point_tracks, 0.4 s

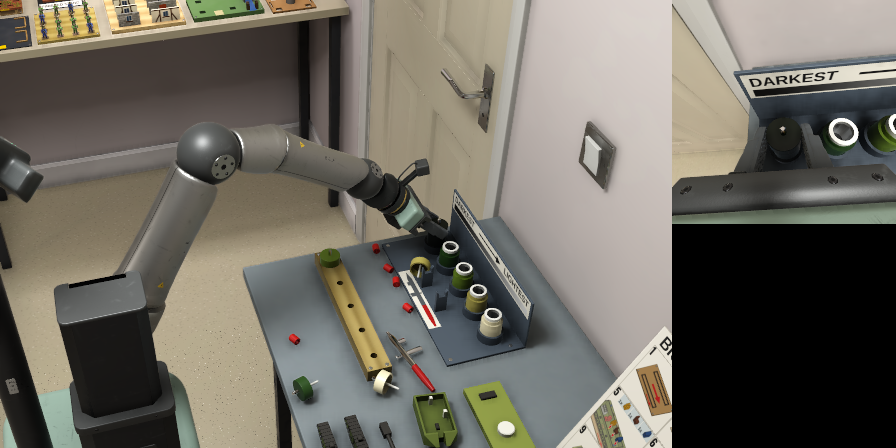R 203 3 1852, 69 39 61, 31 61 -73, 39. Base. Camera 1241, 1 -77 -63
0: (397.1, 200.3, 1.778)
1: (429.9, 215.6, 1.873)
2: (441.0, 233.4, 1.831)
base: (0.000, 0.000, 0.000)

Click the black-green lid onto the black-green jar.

0: (398.1, 204.2, 1.786)
1: (430.1, 221.4, 1.879)
2: (440.0, 237.2, 1.841)
